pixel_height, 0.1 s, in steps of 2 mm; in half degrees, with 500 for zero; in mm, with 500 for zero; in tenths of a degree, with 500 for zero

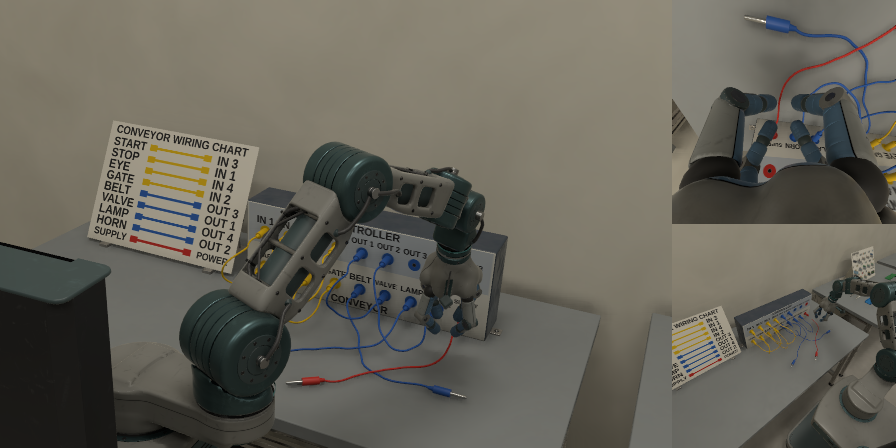R 239 716 1284, 6 96 26, -54 -19 82, 34, tips 0 -26 157, 27 0 157, 0 27 157, -27 0 157. Base. Camera 1625, 2 38 92, 100 -5 0

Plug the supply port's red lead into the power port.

R433321459495467500499t500500500i500500500m500500500r501500500 B500500500
